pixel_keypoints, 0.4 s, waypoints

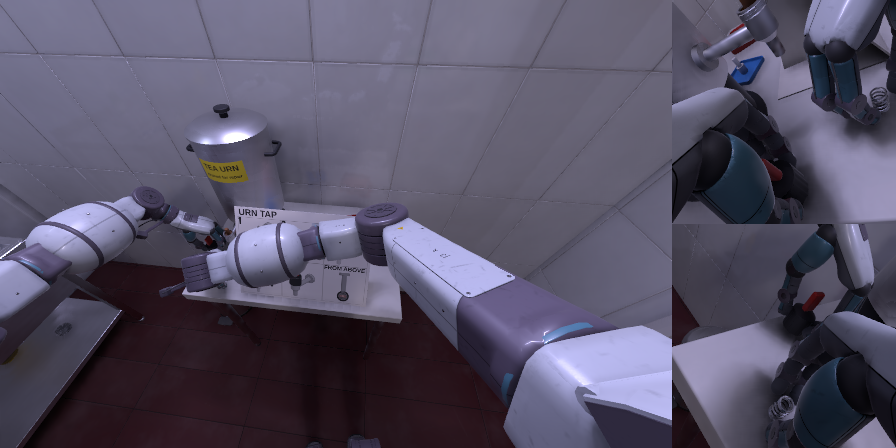R -394 187 775, -3 66 75, -39 -70 60, 28, tips 21 34 153, 34 82 155, 9 82 154. L -472 84 853, 0 68 73, -97 17 -16, 32, tips 21 -32 153, 34 -84 154, 9 -84 154. Base. Camera 721, 0 -68 -74

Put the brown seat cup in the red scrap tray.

R364535441381577443380555453t500500500i500501500m500500500 L362499500371532501381530498t503479494i498511497m499509496 B500500500
